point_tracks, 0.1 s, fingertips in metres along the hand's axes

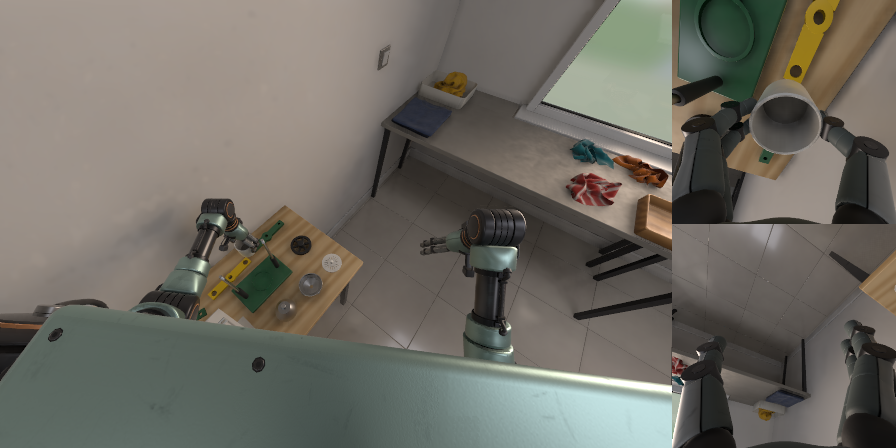R 328 75 637, 15 29 95, -98 -5 17, 126, tips 0 -75 146, 12 74 147, -12 74 147. L -351 81 868, 0 53 85, -96 -25 15, 60, tips 0 41 145, 12 -36 147, -12 -35 147. Base. Camera 892, 0 -53 -85
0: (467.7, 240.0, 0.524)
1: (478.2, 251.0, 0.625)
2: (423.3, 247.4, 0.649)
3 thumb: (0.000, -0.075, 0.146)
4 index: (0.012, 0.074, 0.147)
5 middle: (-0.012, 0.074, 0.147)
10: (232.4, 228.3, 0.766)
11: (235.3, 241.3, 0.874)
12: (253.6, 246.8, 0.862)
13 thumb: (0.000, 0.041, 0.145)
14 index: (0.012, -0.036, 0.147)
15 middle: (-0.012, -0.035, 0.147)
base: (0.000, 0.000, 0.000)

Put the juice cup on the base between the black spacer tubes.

0: (467.9, 240.0, 0.524)
1: (478.4, 251.0, 0.625)
2: (423.4, 247.4, 0.649)
10: (232.7, 236.8, 0.739)
11: (237.2, 250.0, 0.845)
12: (252.9, 254.1, 0.836)
13 thumb: (0.000, 0.023, 0.142)
14 index: (0.012, -0.022, 0.145)
15 middle: (-0.012, -0.022, 0.145)
